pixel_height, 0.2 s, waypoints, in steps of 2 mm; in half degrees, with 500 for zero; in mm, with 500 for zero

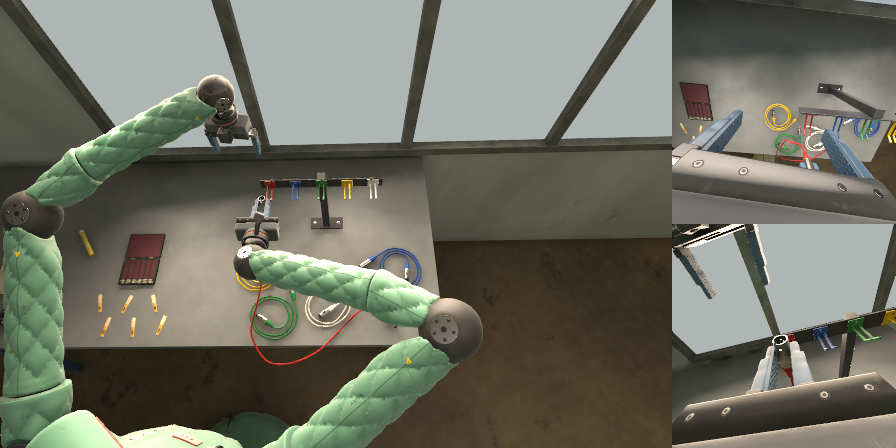R -243 989 594, 0 26 96, 100 2 0, 18. L -313 918 736, 0 100 0, 99 0 -14, 110. Camera 1363, -3 88 47, 100 4 0

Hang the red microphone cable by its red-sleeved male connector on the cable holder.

R262201186500500500482 L236148222500500500500
